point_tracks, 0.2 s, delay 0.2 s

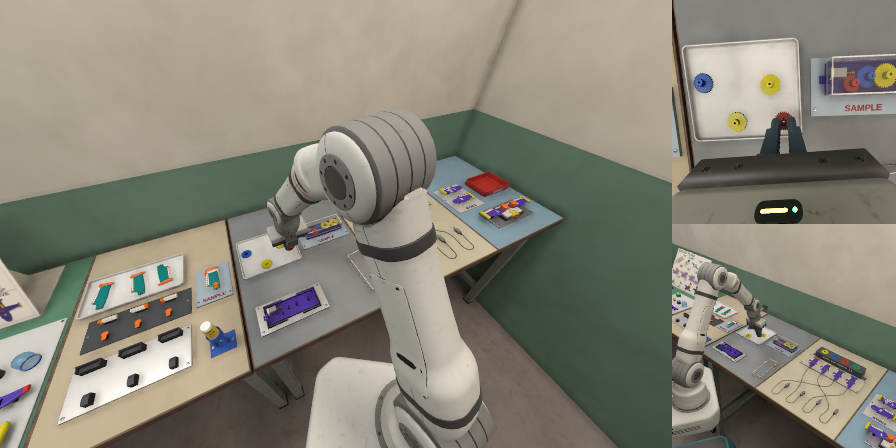R -157 71 755, -13 51 85, 88 -33 33, 10. Base. Camera 1442, 0 -71 -70
0: (286.2, 226.4, 0.652)
1: (284.0, 245.7, 0.750)
2: (292.5, 242.5, 0.760)
base: (0.000, 0.000, 0.000)

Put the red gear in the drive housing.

0: (285.8, 224.5, 0.647)
1: (285.1, 243.7, 0.746)
2: (290.8, 241.5, 0.752)
